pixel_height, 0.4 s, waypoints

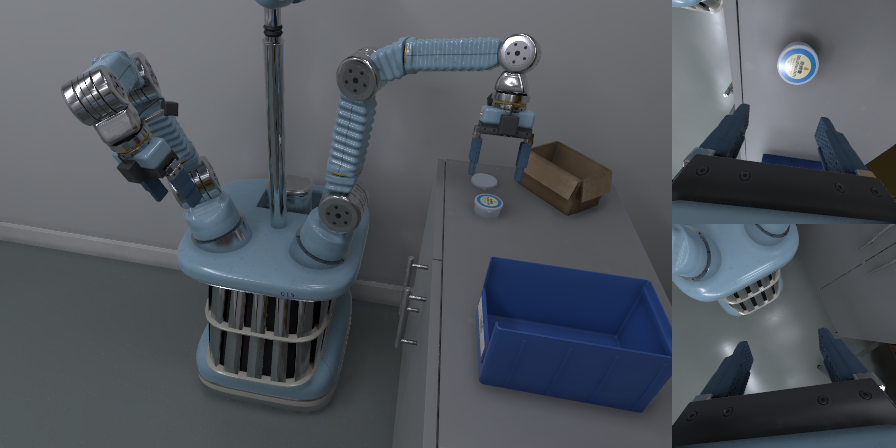R -271 524 767, 36 92 18, 84 -23 -50, 80. L 340 505 864, -6 95 -30, 98 0 -19, 80. Camera 621, 3 60 80, 100 -4 0

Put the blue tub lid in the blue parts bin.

R182195096502503496500 L496175113496500501500
